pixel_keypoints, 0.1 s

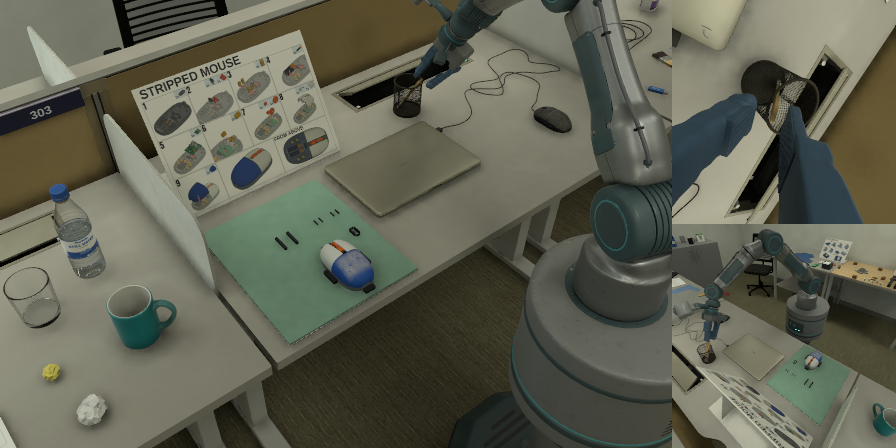R 214 -377 1637, -39 40 83, -68 -73 3, 26. Base. Camera 981, -3 -73 -69

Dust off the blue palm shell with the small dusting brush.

R607234507587289507575269507 B500500500
